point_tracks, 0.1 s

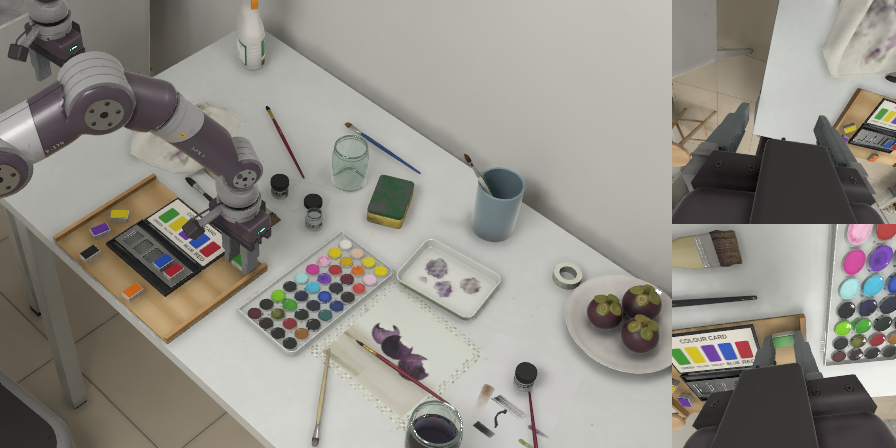R -159 57 1762, -4 67 74, 76 51 -41, 29. L -482 -246 1861, -5 67 74, 78 49 -39, 94. Base. Camera 1385, 4 -67 -74
0: (238.4, 208.7, 1.673)
1: (229.7, 249.8, 1.772)
2: (250.8, 265.0, 1.752)
10: (51.7, 29.1, 1.771)
11: (84.4, 97.9, 1.838)
12: (40.5, 69.9, 1.883)
base: (0.000, 0.000, 0.000)

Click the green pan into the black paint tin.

0: (235.6, 199.2, 1.658)
1: (233.0, 245.7, 1.751)
2: (241.9, 251.7, 1.743)
10: (51.4, 29.0, 1.771)
11: (84.3, 97.8, 1.838)
12: (40.4, 69.8, 1.883)
